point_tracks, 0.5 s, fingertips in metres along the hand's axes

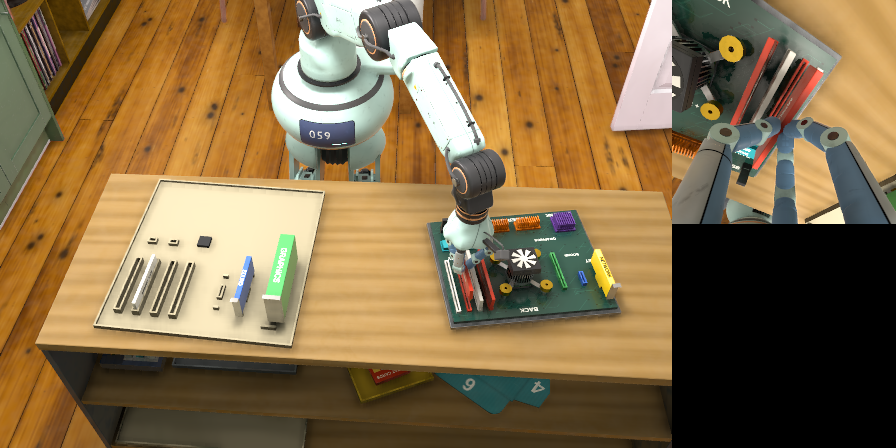R 257 81 1378, 4 67 74, -100 8 -2, 0, tips 0 -12 145, 5 4 144, -4 4 145. Base. Camera 1176, -4 -67 -74
0: (468.4, 223.3, 1.290)
1: (466.9, 262.7, 1.379)
2: (457.0, 263.5, 1.378)
3 thumb: (0.000, -0.012, 0.145)
4 index: (0.005, 0.004, 0.144)
5 middle: (-0.004, 0.004, 0.145)
base: (0.000, 0.000, 0.000)

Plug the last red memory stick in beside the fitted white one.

0: (468.3, 227.2, 1.297)
1: (480.8, 265.0, 1.387)
2: (443.6, 268.3, 1.385)
3 thumb: (0.000, 0.027, 0.112)
4 index: (-0.035, -0.020, 0.092)
5 middle: (0.036, -0.021, 0.090)
